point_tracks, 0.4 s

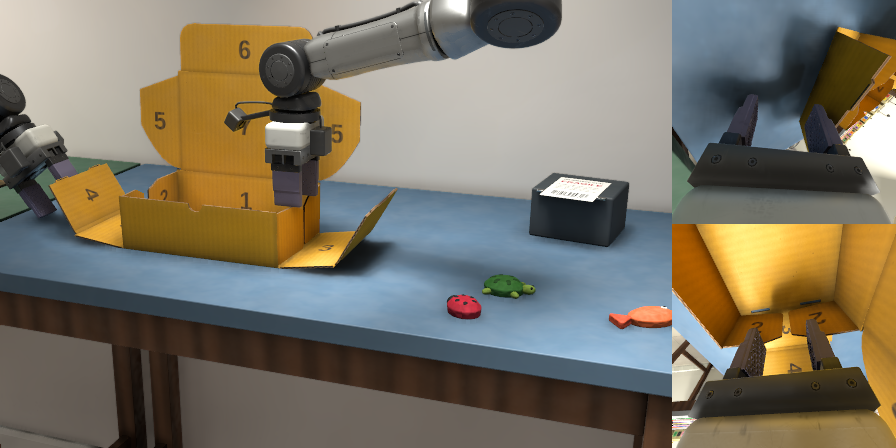R -55 -45 1235, 0 95 30, 33 -28 90, 51. L -434 -42 1373, 56 82 5, 76 -49 -43, 60. Base. Camera 413, 0 -95 -30
0: (294.0, 105.9, 1.199)
1: (285.9, 197.5, 1.203)
2: (304.6, 184.7, 1.267)
10: (11.9, 132.1, 1.367)
11: (72.8, 182.8, 1.356)
12: (41.0, 208.7, 1.389)
base: (0.000, 0.000, 0.000)

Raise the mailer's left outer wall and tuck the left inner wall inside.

0: (295.6, 110.4, 1.203)
1: (287.1, 201.7, 1.206)
2: (305.8, 188.9, 1.271)
10: (12.3, 130.9, 1.367)
11: (73.1, 181.7, 1.356)
12: (41.3, 207.6, 1.390)
